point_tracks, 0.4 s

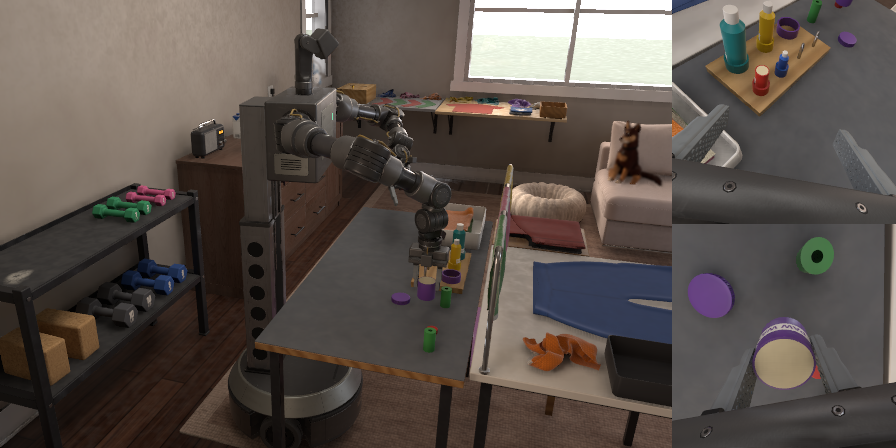R 272 180 1748, -1 93 36, 95 12 -30, 53. L 284 -87 2223, 18 86 -47, -97 8 -22, 107. Base. Camera 906, 1 -93 -36
0: (428.5, 246.4, 1.704)
1: (413.8, 281.4, 1.758)
2: (438.2, 285.1, 1.737)
10: (402.2, 174.0, 2.280)
11: (393.7, 201.3, 2.209)
12: (425.3, 198.8, 2.238)
base: (0.000, 0.000, 0.000)

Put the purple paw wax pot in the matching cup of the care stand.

0: (438.3, 232.8, 1.751)
1: (424.5, 267.4, 1.805)
2: (446.5, 270.6, 1.785)
10: (402.2, 174.0, 2.280)
11: (393.7, 201.2, 2.209)
12: (425.3, 198.8, 2.238)
